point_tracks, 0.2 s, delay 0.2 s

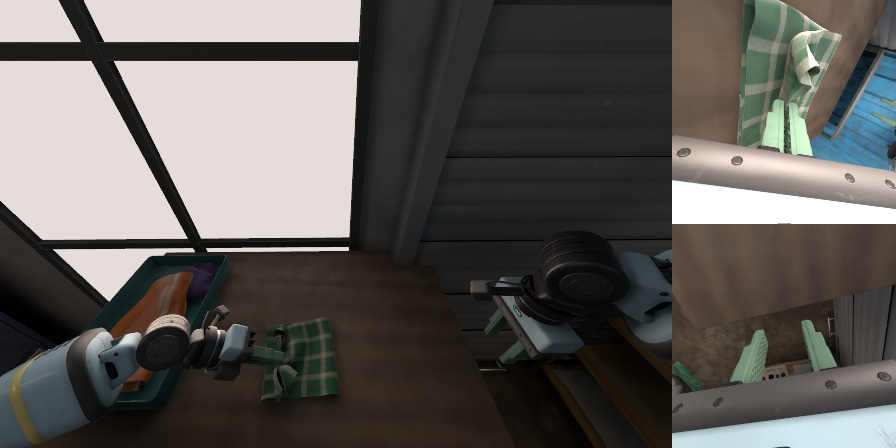R 301 217 409, -1 79 62, -1 -62 79, 40. L -128 287 478, 78 43 46, 61 -67 -42, 3. Base. Head 0 38. Camera 554, 0 -79 -61
0: (537.2, 305.1, 0.335)
1: (510.0, 360.0, 0.386)
2: (490.8, 326.0, 0.433)
10: (217.8, 348.1, 0.423)
11: (277.9, 355.3, 0.473)
12: (272.4, 360.0, 0.483)
base: (0.000, 0.000, 0.000)
head: (0.002, 0.662)

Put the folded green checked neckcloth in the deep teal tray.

0: (537.3, 305.1, 0.335)
1: (510.2, 360.0, 0.386)
2: (490.9, 326.0, 0.433)
10: (217.4, 348.0, 0.425)
11: (279.4, 354.0, 0.471)
12: (269.6, 362.2, 0.488)
